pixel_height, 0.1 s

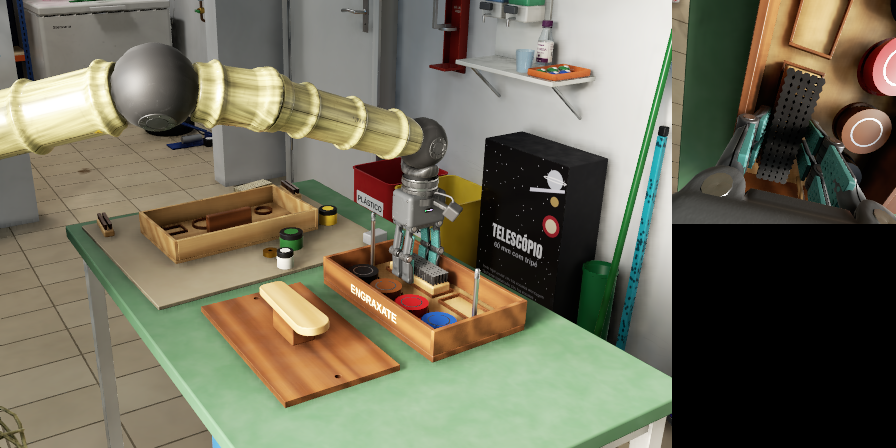R 145 597 1281, -1 100 0, -85 -1 -53, 44. Camera 633, 0 37 93, 100 0 0

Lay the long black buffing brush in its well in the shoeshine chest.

R415253061
